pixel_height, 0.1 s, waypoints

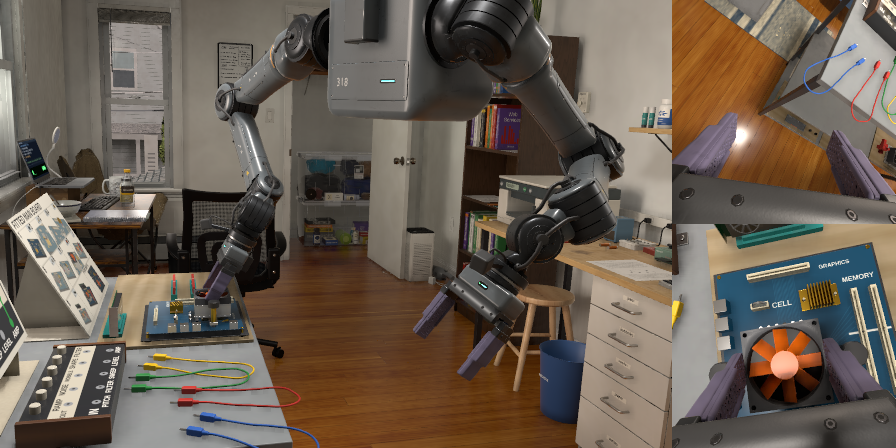R -274 429 1405, -47 87 -13, -25 1 97, 79. L 172 346 881, -59 80 -10, -51 -28 81, 94. Camera 517, 1 18 98, 100 -3 0

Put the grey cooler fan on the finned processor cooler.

R210290090500500500505 L444348172500498500500
